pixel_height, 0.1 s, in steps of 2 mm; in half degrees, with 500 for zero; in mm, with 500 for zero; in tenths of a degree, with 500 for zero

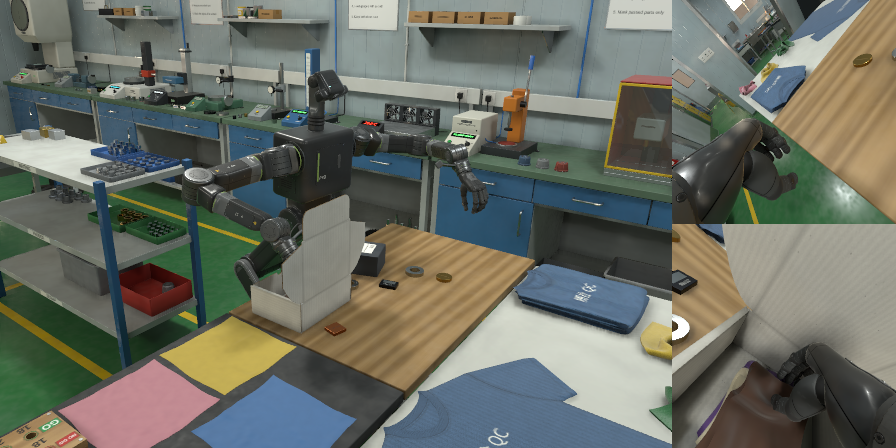R -64 790 1449, 9 99 -7, 79 -12 -60, 24, tips 15 28 125, 21 67 126, 4 67 125, -13 67 122, -28 69 109. L 515 716 2000, 4 100 -8, -49 9 86, 30, tips 15 -24 125, 21 -69 125, 4 -69 125, -13 -70 122, -28 -72 109. Base. Camera 1659, 0 36 93, 100 -1 0

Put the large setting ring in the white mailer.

R311295434500500500499t500500500i500500500m500500500r500500500l500500500 L469208472500500500499t500500500i500501500m500500500r500500500l500500500
